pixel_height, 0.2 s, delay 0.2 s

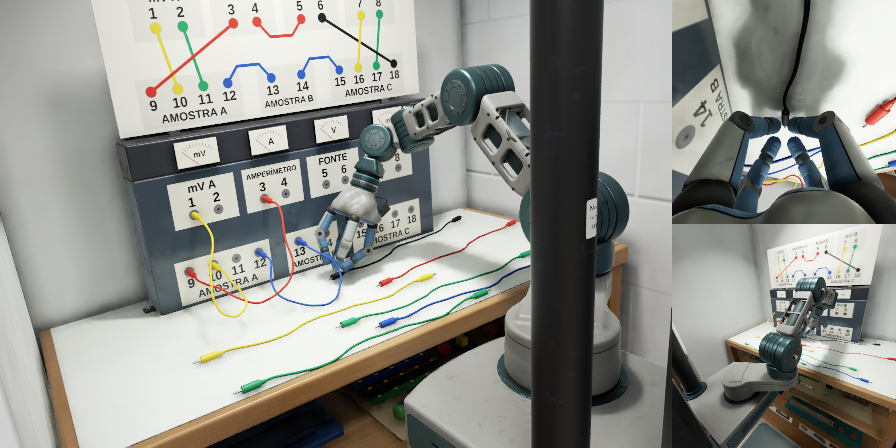R -39 401 1094, -43 87 -24, 8 -22 -97, 19, tips 0 -19 157, 19 0 158, 0 19 157, -19 0 158. Base. Camera 441, -3 28 96, 99 10 0

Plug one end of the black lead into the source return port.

R337265027500500500490t500505500i495500500m500495500r505500500 B500500500
